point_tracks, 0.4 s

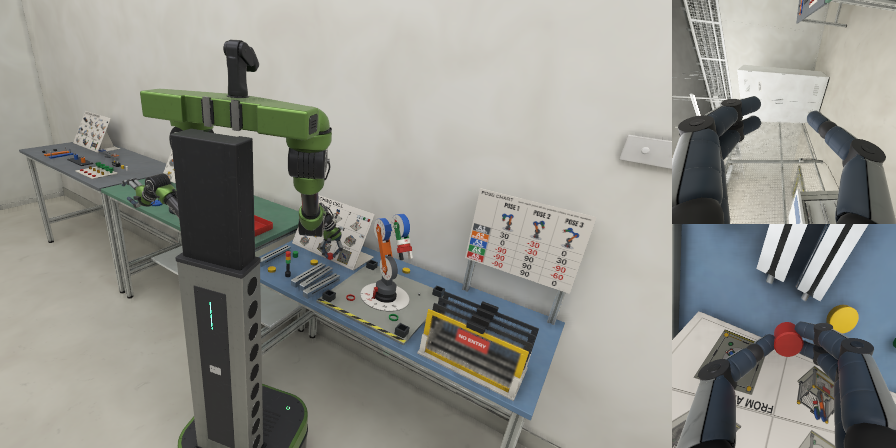R -25 153 2067, -6 91 42, -99 -10 7, 19, tips 0 -16 144, 12 20 146, -12 20 147. L -902 -141 1785, -84 -20 50, 0 93 38, 49, tips 0 34 146, 12 -33 146, -12 -32 146. Base. Camera 1842, 6 -91 -41
0: (331.5, 232.1, 2.017)
1: (333.9, 253.9, 2.066)
2: (326.3, 253.1, 2.069)
3: (0.000, -0.016, 0.144)
4: (0.012, 0.020, 0.146)
5: (-0.012, 0.020, 0.147)
10: (144.3, 195.2, 1.725)
11: (128.9, 198.1, 1.798)
12: (125.9, 182.8, 1.772)
13: (0.000, 0.034, 0.146)
14: (0.012, -0.033, 0.146)
15: (-0.012, -0.032, 0.146)
base: (0.000, 0.000, 0.000)

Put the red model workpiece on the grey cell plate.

0: (333.7, 232.8, 2.001)
1: (334.6, 254.7, 2.049)
2: (329.7, 254.1, 2.051)
3: (0.000, 0.013, 0.127)
4: (0.012, -0.006, 0.135)
5: (-0.012, -0.008, 0.134)
10: (144.4, 195.2, 1.725)
11: (129.0, 198.0, 1.798)
12: (125.9, 182.8, 1.772)
13: (0.000, 0.034, 0.145)
15: (-0.012, -0.033, 0.146)
